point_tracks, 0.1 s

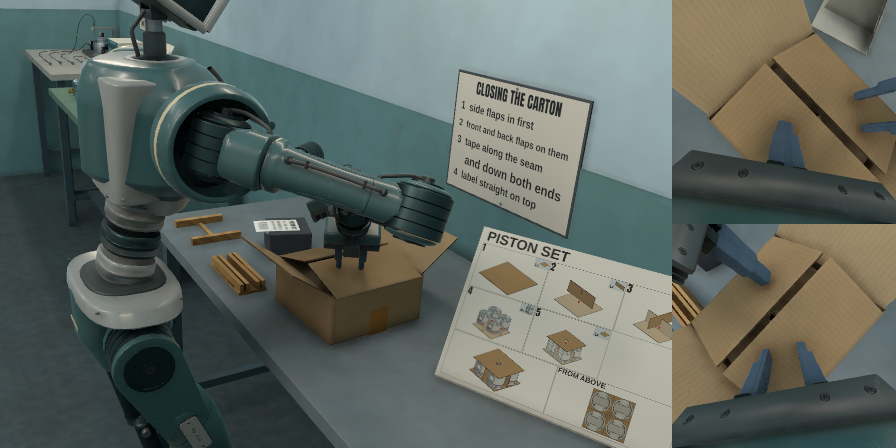R 30 80 1426, -3 62 78, 100 6 -2, 36. L 23 39 1541, 42 90 14, -37 31 -87, 0. Base. Camera 733, 5 -93 -36
0: (351.9, 225.6, 1.332)
1: (336.0, 260.4, 1.426)
2: (362.5, 262.1, 1.425)
10: (322.4, 192.3, 1.525)
11: (343.4, 241.6, 1.533)
12: (346.6, 238.7, 1.550)
base: (0.000, 0.000, 0.000)

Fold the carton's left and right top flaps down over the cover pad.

0: (341.3, 227.8, 1.343)
1: (320.0, 260.8, 1.442)
2: (364.9, 265.6, 1.431)
10: (322.1, 199.3, 1.531)
11: (342.6, 248.6, 1.538)
12: (345.8, 245.6, 1.556)
